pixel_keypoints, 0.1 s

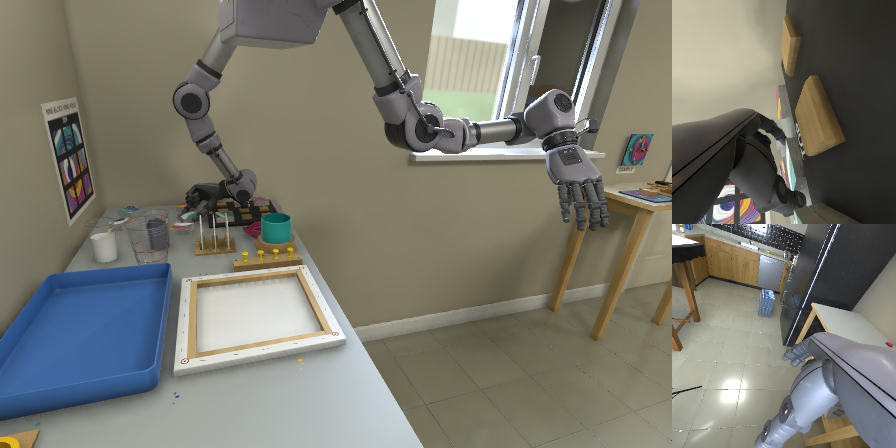R 511 -26 748, 24 89 38, -9 41 -91, 96, tips 15 -12 123, 26 105 124, 5 106 125, -16 106 122, -40 102 103. L -502 -37 1234, -63 71 -32, 72 39 -57, 45, tips 15 -6 124, 24 -87 126, 5 -43 74, -11 -40 66, -27 -38 59. Base. Camera 474, 6 -93 -37

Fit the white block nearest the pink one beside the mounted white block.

R744397500 L379447500357488503350478498t500494500i499506500m500500500r500500500l500500500 B500500500
